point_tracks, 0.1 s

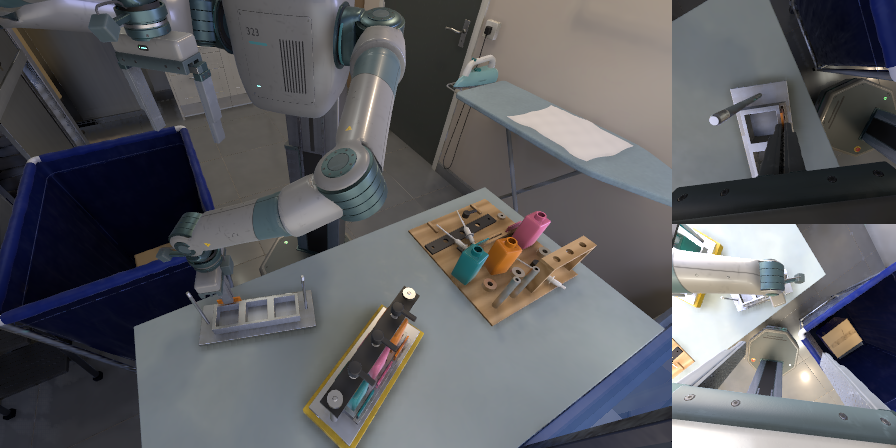R -292 -188 595, -1 67 74, -95 -23 20, 128. L -284 193 795, 0 67 75, -18 -73 66, 3. Base. Camera 789, 1 -67 -74
0: (161.1, 62.8, 0.506)
1: (219.4, 134.2, 0.581)
2: (154.9, 121.4, 0.609)
10: (213.3, 271.2, 0.705)
11: (227.1, 292.4, 0.802)
12: (226.6, 300.1, 0.787)
base: (0.000, 0.000, 0.000)

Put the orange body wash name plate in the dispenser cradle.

0: (161.2, 63.0, 0.506)
1: (219.4, 134.5, 0.581)
2: (154.9, 121.5, 0.609)
10: (212.9, 271.5, 0.707)
11: (226.6, 293.3, 0.803)
12: (226.1, 300.0, 0.790)
